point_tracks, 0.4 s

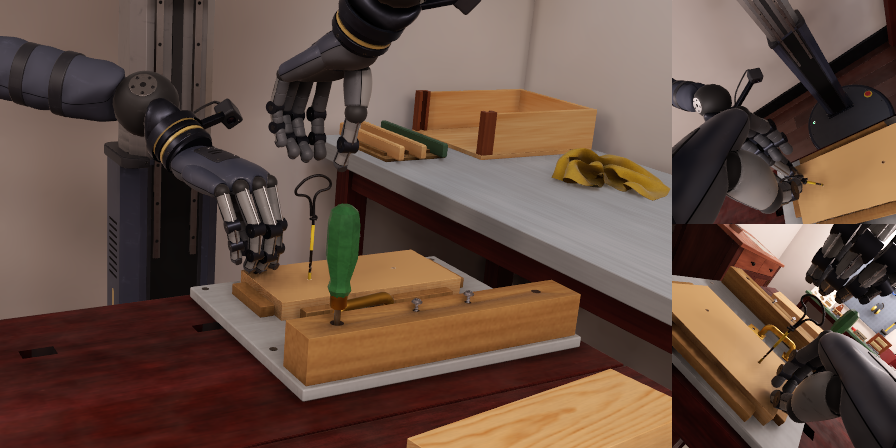R -79 37 1062, 24 97 4, 73 -15 -67, 1, tips 15 40 124, 21 56 125, 4 55 125, -12 57 121, -28 58 110. L -8 -74 1031, -8 95 29, 60 28 -75, 29, tips 15 -25 124, 21 -69 125, 4 -69 125, -13 -70 121, -28 -71 110. Base. Camera 391, 7 -95 -29
0: (233.1, 147.9, 1.057)
1: (253.6, 259.3, 1.069)
2: (266.9, 256.8, 1.055)
3: (0.015, 0.040, 0.124)
4: (0.021, 0.056, 0.125)
5: (0.004, 0.055, 0.125)
6: (-0.012, 0.057, 0.121)
7: (-0.028, 0.058, 0.110)
10: (336.4, 33.7, 0.996)
11: (341.8, 156.6, 1.013)
12: (313.5, 145.9, 1.049)
13: (0.015, -0.025, 0.124)
14: (0.021, -0.069, 0.125)
15: (0.004, -0.069, 0.125)
16: (-0.013, -0.070, 0.121)
17: (-0.028, -0.071, 0.110)
base: (0.000, 0.000, 0.000)

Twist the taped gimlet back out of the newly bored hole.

0: (231.9, 155.1, 1.059)
1: (245.6, 267.2, 1.077)
2: (270.2, 263.2, 1.051)
3: (0.014, 0.021, 0.127)
4: (0.021, 0.055, 0.126)
5: (0.004, 0.055, 0.126)
10: (337.9, 34.7, 0.995)
11: (343.5, 157.7, 1.011)
12: (317.6, 147.0, 1.050)
14: (0.021, -0.069, 0.126)
